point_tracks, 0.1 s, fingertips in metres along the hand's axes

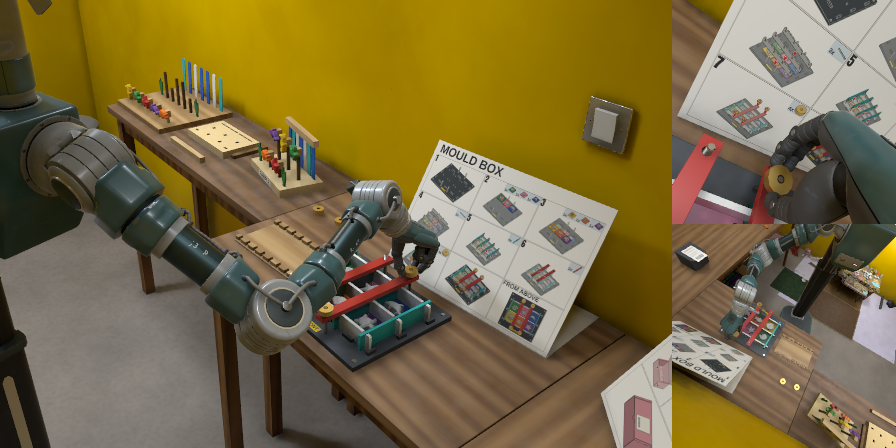R 152 91 1369, -2 86 51, 85 -25 46, 24, tips 14 27 124, 25 65 125, 8 68 125, -10 43 56, -22 42 51. Base. Camera 833, 2 -87 -50
0: (414.1, 216.6, 1.308)
1: (400.5, 270.4, 1.358)
2: (417.9, 264.4, 1.379)
3 thumb: (0.014, 0.027, 0.124)
4 index: (0.025, 0.065, 0.125)
5 middle: (0.008, 0.068, 0.125)
6 ring: (-0.010, 0.043, 0.056)
7 little: (-0.022, 0.042, 0.051)
base: (0.000, 0.000, 0.000)

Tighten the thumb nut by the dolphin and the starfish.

0: (414.3, 216.9, 1.307)
1: (398.6, 271.5, 1.356)
2: (420.1, 264.2, 1.380)
3 thumb: (0.014, 0.019, 0.124)
4 index: (0.024, 0.072, 0.125)
5 middle: (0.007, 0.075, 0.125)
6 ring: (-0.010, 0.041, 0.058)
7 little: (-0.022, 0.041, 0.052)
